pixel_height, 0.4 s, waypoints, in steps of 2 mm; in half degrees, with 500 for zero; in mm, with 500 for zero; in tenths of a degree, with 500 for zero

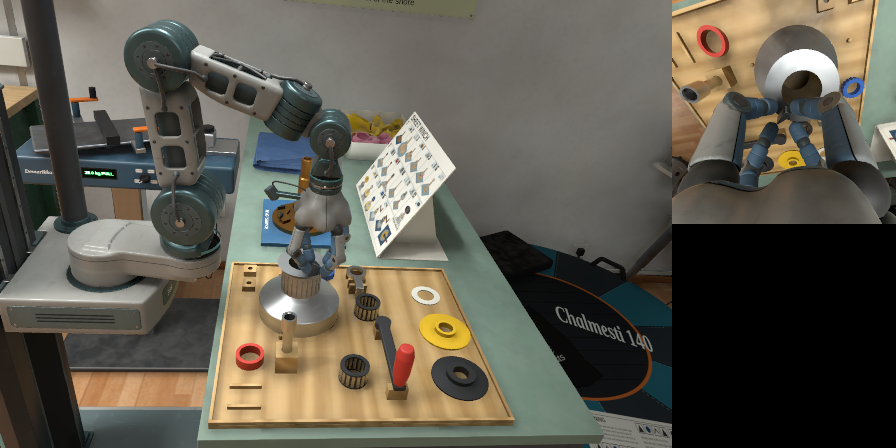R 23 552 806, 0 100 0, 79 0 61, 29, tips 0 -25 158, 24 0 157, 0 24 157, -24 0 157. Base. Camera 1550, 5 50 87, 99 -10 0

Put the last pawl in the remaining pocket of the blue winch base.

R317261498500500500491t500505500i495500500m500496500r505500500 B500500500
